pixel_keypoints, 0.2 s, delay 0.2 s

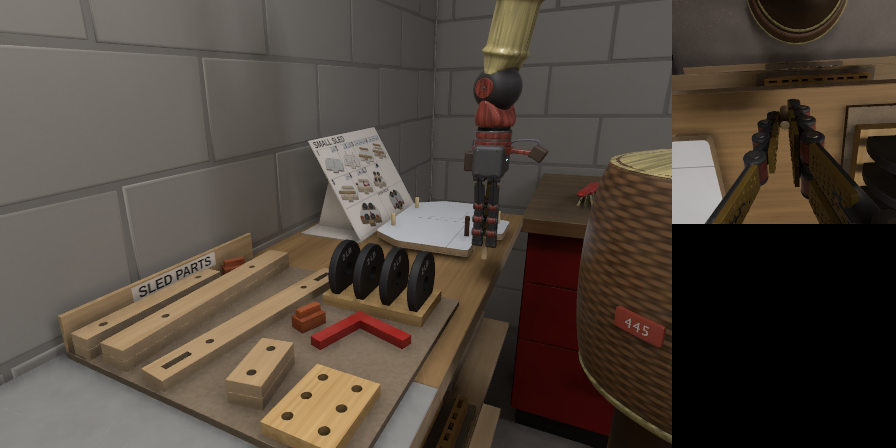R 294 23 852, 2 96 28, -49 26 -83, 9. Base. Camera 390, -3 -96 -29

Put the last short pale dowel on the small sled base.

R659411602656491594655495604 B500500500
